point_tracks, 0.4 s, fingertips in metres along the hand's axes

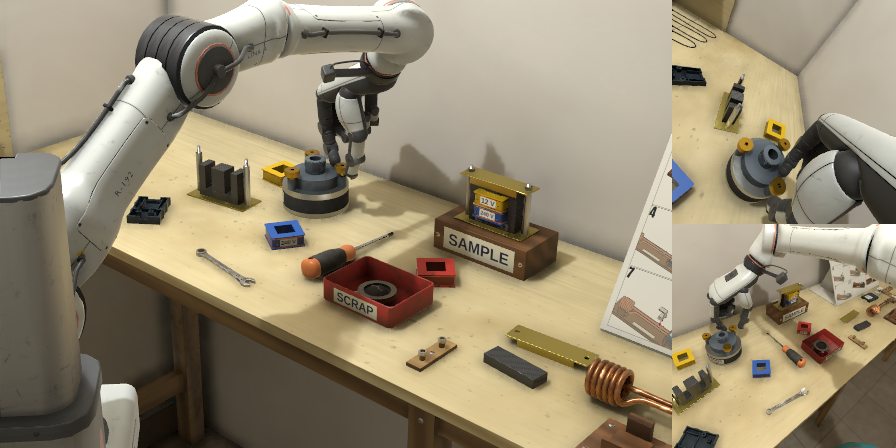R 12 -104 1856, 0 90 44, -48 -39 79, 17, tips 21 39 176, 22 94 178, 9 61 105, -14 57 94, -30 55 84. Base. Camera 799, 1 -90 -43
0: (342.1, 91.7, 1.803)
1: (347.4, 164.2, 1.842)
2: (336.6, 156.4, 1.871)
3 thumb: (0.021, 0.039, 0.176)
4 index: (0.022, 0.094, 0.178)
5 middle: (0.009, 0.061, 0.105)
6 ring: (-0.014, 0.057, 0.094)
7 little: (-0.030, 0.055, 0.084)
base: (0.000, 0.000, 0.000)

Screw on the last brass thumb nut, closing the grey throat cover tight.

0: (342.2, 92.3, 1.803)
1: (346.1, 164.5, 1.843)
2: (336.8, 157.6, 1.869)
3 thumb: (0.021, 0.042, 0.177)
4 index: (0.022, 0.090, 0.178)
7 little: (-0.030, 0.056, 0.084)
